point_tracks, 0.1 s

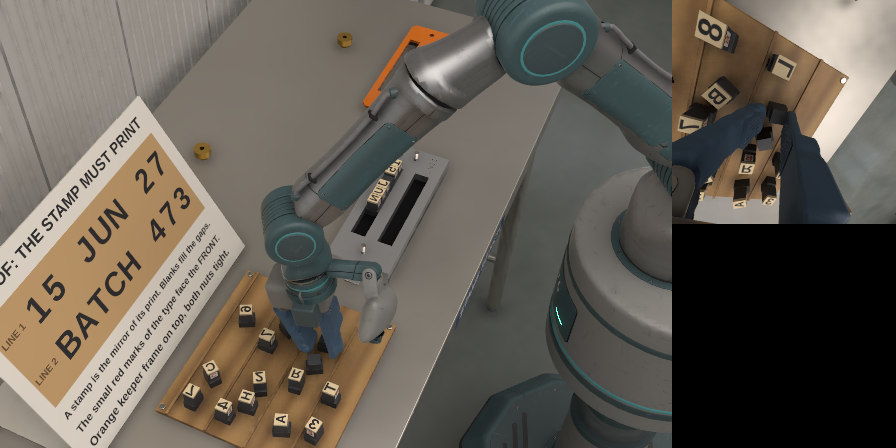R -7 171 1300, 19 68 71, 94 8 -33, 24. Base. Camera 1129, 0 -66 -76
0: (312.7, 290.2, 1.215)
1: (315.5, 341.5, 1.307)
2: (344.7, 345.3, 1.292)
base: (0.000, 0.000, 0.000)

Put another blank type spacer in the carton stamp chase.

0: (312.6, 290.4, 1.215)
1: (319.4, 342.1, 1.305)
2: (340.7, 344.8, 1.295)
